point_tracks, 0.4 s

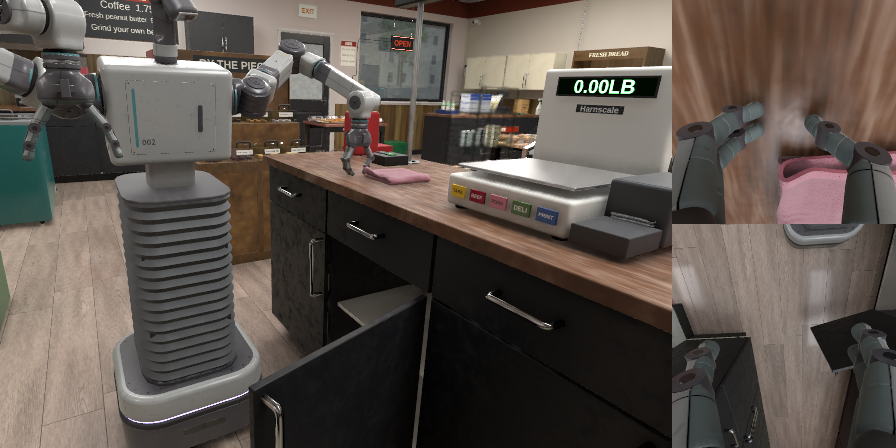R -505 -141 832, -3 95 30, 87 -12 49, 126, tips 0 -75 146, 12 74 147, -12 74 147. L 77 -190 1534, -3 95 30, 88 -12 46, 40, tips 0 29 145, 12 -27 146, -12 -27 146. Camera 1185, 3 -96 -30
0: (64.3, 85.1, 0.797)
1: (28.1, 151.9, 0.797)
2: (116.0, 148.8, 0.868)
3: (0.000, -0.075, 0.146)
4: (0.012, 0.074, 0.147)
5: (-0.012, 0.074, 0.147)
10: (358.1, 135.5, 1.499)
11: (363.7, 169.2, 1.548)
12: (349.4, 170.2, 1.521)
13: (0.000, 0.029, 0.145)
14: (0.012, -0.027, 0.146)
15: (-0.012, -0.027, 0.146)

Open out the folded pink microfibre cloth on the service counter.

0: (65.2, 85.0, 0.797)
1: (28.9, 151.7, 0.797)
2: (116.6, 148.8, 0.868)
10: (358.6, 129.5, 1.493)
11: (364.3, 163.5, 1.542)
12: (349.9, 164.4, 1.515)
13: (0.000, 0.029, 0.146)
14: (0.012, -0.028, 0.146)
15: (-0.012, -0.028, 0.146)
